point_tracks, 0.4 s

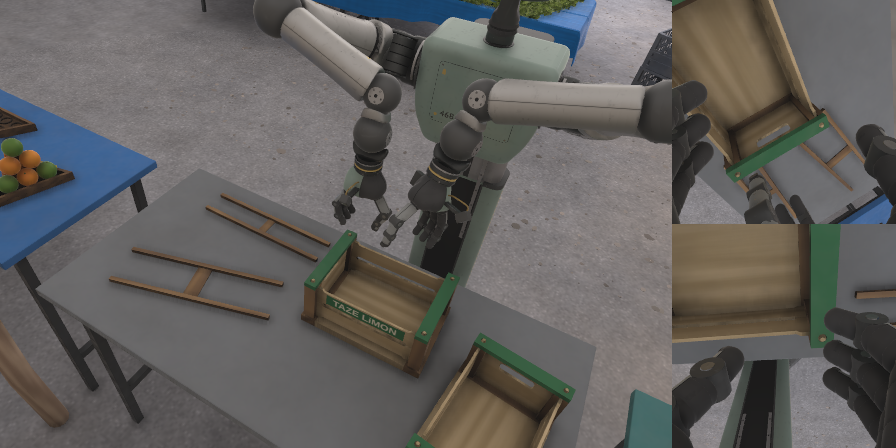R 58 -12 1118, -6 72 69, -87 -37 31, 53, tips 0 -37 144, 23 35 147, 0 34 147, -23 34 146. L 148 28 1011, -36 79 50, -76 7 -65, 99, tips 0 59 145, 23 -57 147, 0 -57 147, -23 -57 147. Base. Camera 1827, 6 -72 -69
0: (365.6, 177.1, 1.035)
1: (374.5, 223.8, 1.106)
2: (346.2, 212.0, 1.129)
3: (0.000, -0.037, 0.144)
4: (0.023, 0.035, 0.147)
5: (0.000, 0.034, 0.147)
6: (-0.023, 0.034, 0.146)
10: (432.2, 189.0, 0.951)
11: (386.2, 238.9, 0.973)
12: (424.1, 234.1, 1.050)
13: (0.000, 0.059, 0.145)
14: (0.023, -0.057, 0.147)
15: (0.000, -0.057, 0.147)
16: (-0.023, -0.057, 0.147)
base: (0.000, 0.000, 0.000)

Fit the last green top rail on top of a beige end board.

done
